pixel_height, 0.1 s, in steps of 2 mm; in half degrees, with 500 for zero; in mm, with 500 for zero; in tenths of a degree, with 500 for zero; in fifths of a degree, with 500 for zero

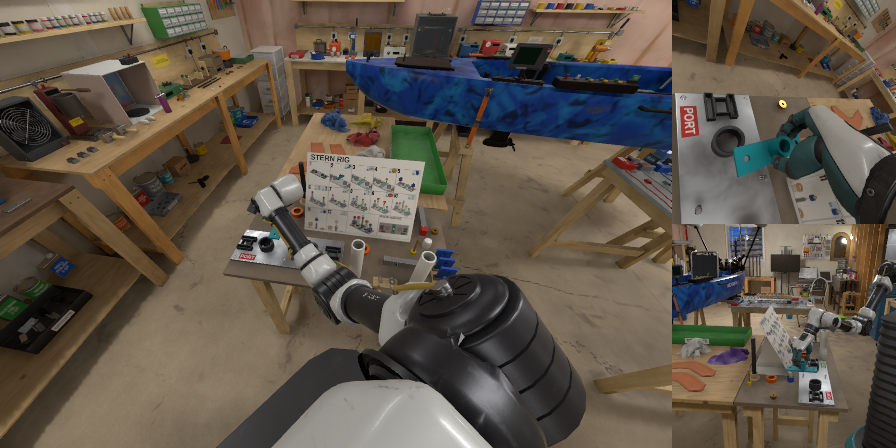R -207 582 565, 1 100 0, -61 0 79, 23, tips 15 27 124, 24 66 125, 6 65 125, -10 43 56, -22 42 51. Base. Head -41 47. Camera 1546, 0 73 68, 100 0 0

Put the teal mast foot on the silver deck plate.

R278218482500500500485t501521493i499490497m500488495r500500500l501499501 B459511499 E501500
